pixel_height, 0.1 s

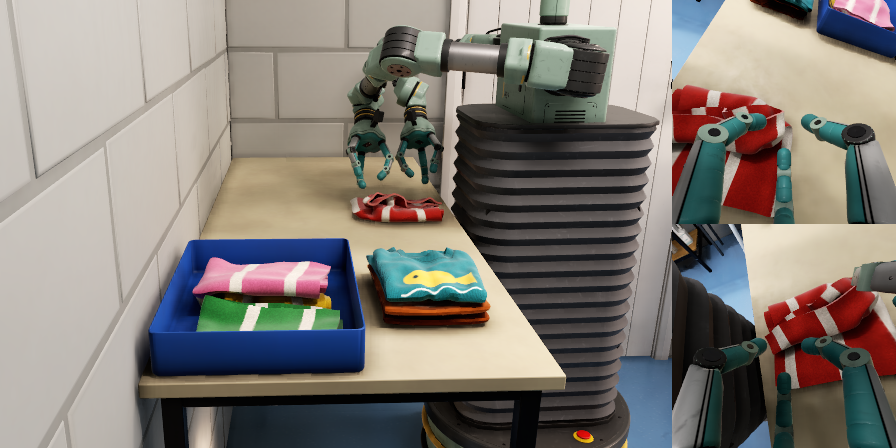R 219 414 1664, 6 73 -69, -69 53 49, 46, tips 0 -31 147, 27 16 146, -27 16 146. L 78 408 1600, 0 69 -72, -68 -53 -50, 47, tips 0 31 147, 27 -16 147, -28 -16 147. Base. Camera 506, 0 31 95, 100 -1 0

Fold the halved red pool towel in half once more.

R420168099508507495501t500500500i500500500m500500500 L366173106505504496501t500501500i500500500m500500500 B500500500
